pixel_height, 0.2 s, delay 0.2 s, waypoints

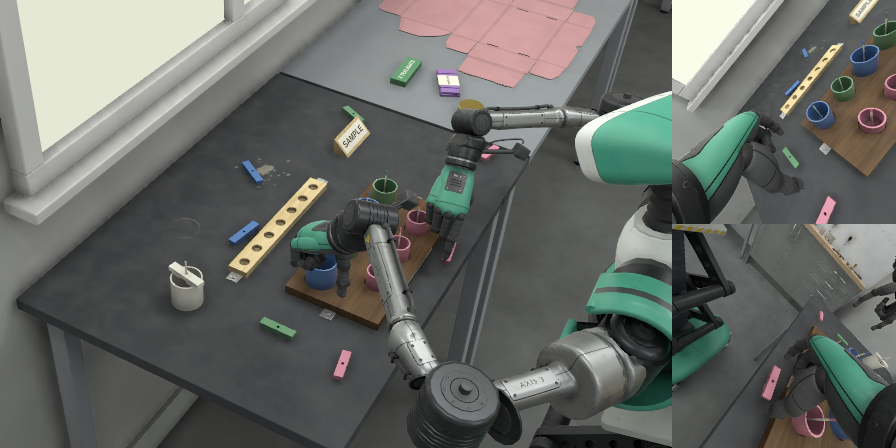R 294 1147 1328, 0 100 -3, -31 -3 -95, 51, tips 15 2 125, 15 92 126, 7 44 74, -10 40 66, -21 39 59. L 47 1054 1116, 0 100 0, 68 0 -74, 51, tips 15 -1 125, 15 -92 126, 7 -43 74, -10 -41 66, -22 -39 60. Base. Camera 1191, 4 65 76, 100 -7 0

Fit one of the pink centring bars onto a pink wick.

R451239043500500500501t500500500i500500500m500500499r500500500l500500498 L321273137500500500501t500500500i500500500m500500500r500500500l500500500 B500499500
